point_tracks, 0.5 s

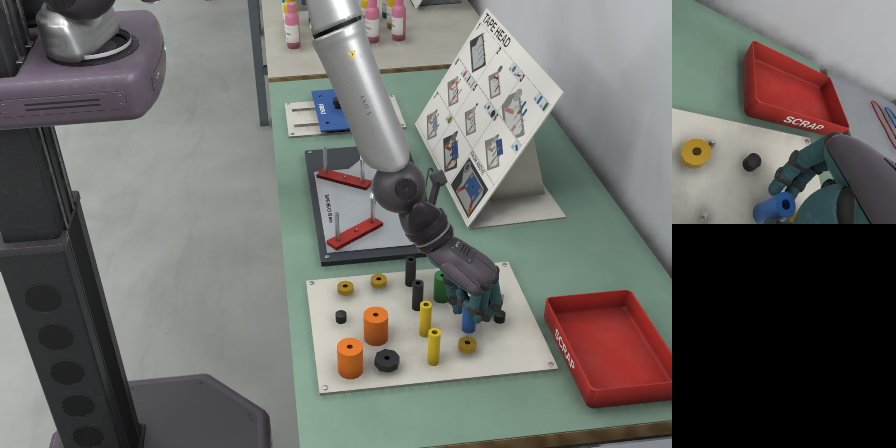R 207 131 1204, 3 82 57, 91 21 -35, 17, tips 15 30 125, 24 62 126, 7 62 126, -10 40 66, -21 39 59. Base. Camera 845, -3 -82 -57
0: (474.0, 245.5, 1.135)
1: (457.1, 305.1, 1.210)
2: (480.4, 311.0, 1.197)
3: (0.015, 0.030, 0.125)
4: (0.024, 0.062, 0.126)
5: (0.007, 0.062, 0.126)
6: (-0.010, 0.040, 0.066)
7: (-0.021, 0.039, 0.059)
base: (0.000, 0.000, 0.000)

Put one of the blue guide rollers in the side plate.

0: (474.4, 240.6, 1.130)
1: (462.5, 302.0, 1.202)
2: (475.4, 305.3, 1.195)
3: (0.016, 0.037, 0.122)
4: (0.023, 0.057, 0.125)
5: (0.006, 0.057, 0.124)
6: (-0.010, 0.040, 0.061)
7: (-0.021, 0.039, 0.056)
